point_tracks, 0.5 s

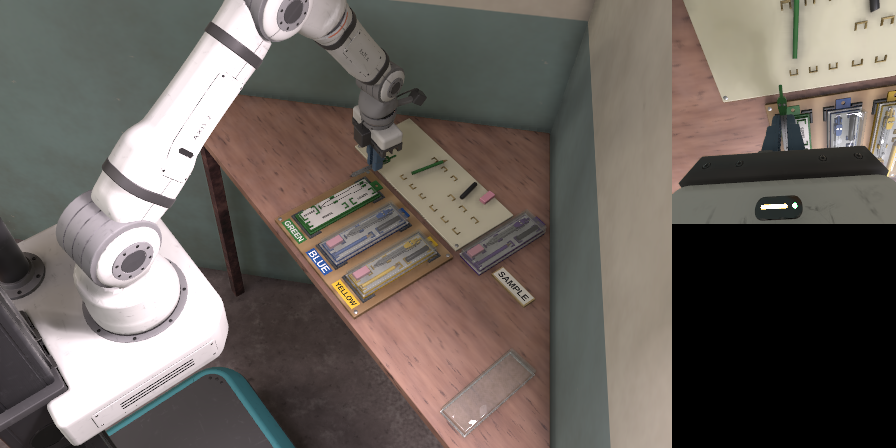R 80 -128 1457, 0 61 79, 51 68 -52, 8. Base. Camera 1151, 0 -61 -80
0: (376.7, 118.5, 1.361)
1: (370.4, 156.4, 1.464)
2: (377.8, 165.1, 1.449)
base: (0.000, 0.000, 0.000)

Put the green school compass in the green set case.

0: (346.2, 141.1, 1.349)
1: (342.6, 179.4, 1.449)
2: (348.2, 185.5, 1.439)
